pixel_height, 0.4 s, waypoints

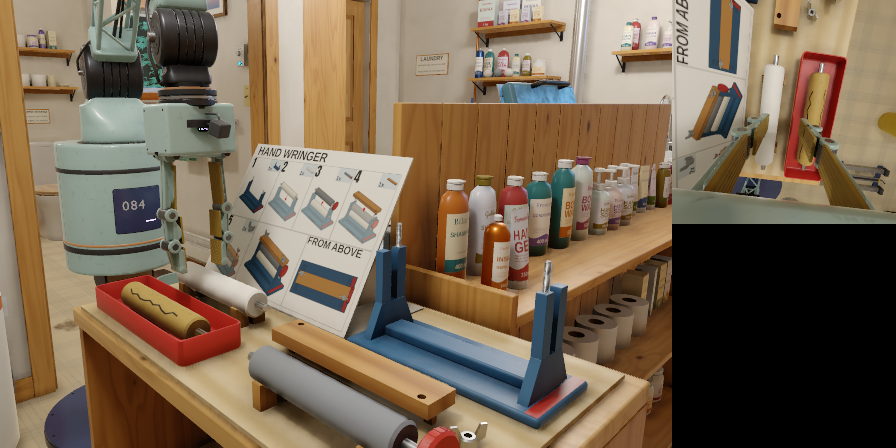R -225 241 871, 2 100 -3, -73 0 -68, 60. Camera 358, 0 21 98, 100 0 0

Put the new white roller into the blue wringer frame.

R216251113501500500500
